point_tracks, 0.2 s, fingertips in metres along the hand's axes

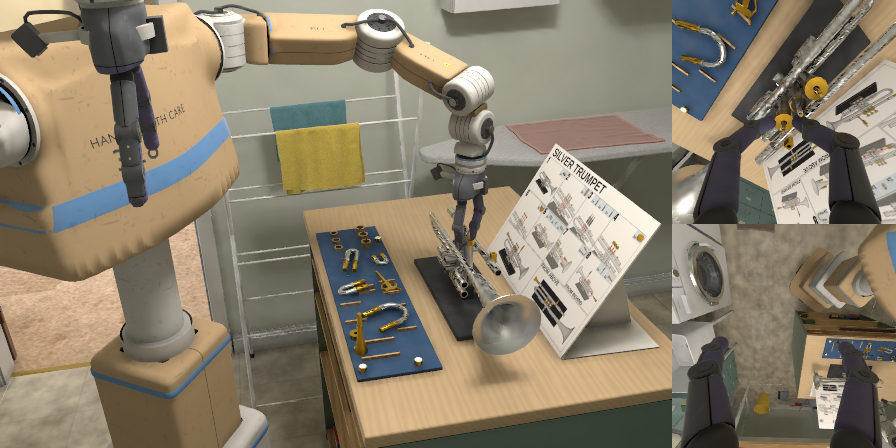R -187 -61 635, 6 89 44, -17 -43 89, 126, tips 0 -74 146, 0 74 147. L 269 26 1326, 6 90 44, 62 -38 69, 17, tips 0 17 145, 0 -17 145. Base. Camera 784, -6 -89 -44
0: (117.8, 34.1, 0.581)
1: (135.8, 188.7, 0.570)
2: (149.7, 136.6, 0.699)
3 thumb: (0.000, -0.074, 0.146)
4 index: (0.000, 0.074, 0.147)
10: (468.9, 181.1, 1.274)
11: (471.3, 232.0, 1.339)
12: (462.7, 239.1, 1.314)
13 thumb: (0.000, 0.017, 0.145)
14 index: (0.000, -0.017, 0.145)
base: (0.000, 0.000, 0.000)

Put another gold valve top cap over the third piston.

0: (117.7, 34.3, 0.581)
1: (135.8, 189.0, 0.570)
2: (149.6, 136.7, 0.699)
10: (469.6, 181.3, 1.273)
11: (471.8, 234.4, 1.330)
12: (463.2, 237.1, 1.322)
13 thumb: (0.000, 0.006, 0.141)
14 index: (0.000, 0.001, 0.139)
